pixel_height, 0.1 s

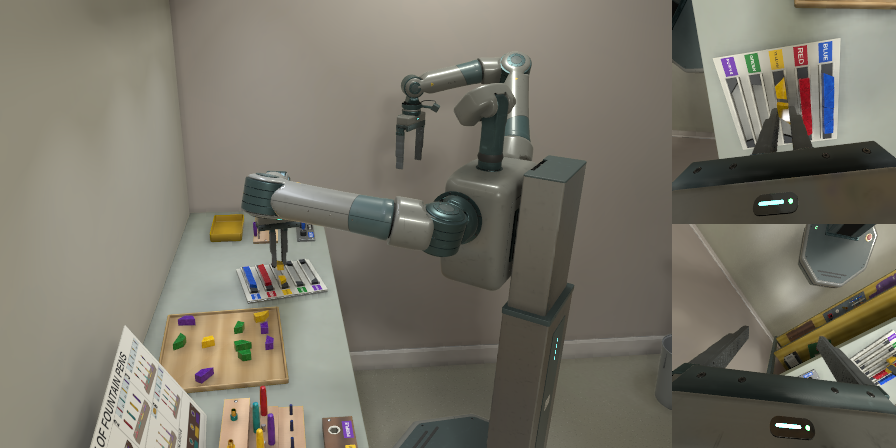R 259 583 2022, 0 100 0, -56 0 -83, 128. L -175 814 1687, 0 100 0, -95 0 -31, 19. Base. Camera 886, 0 38 93, 100 0 0

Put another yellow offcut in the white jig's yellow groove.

R408160304500500500500 L278262066500501500481 B500500500
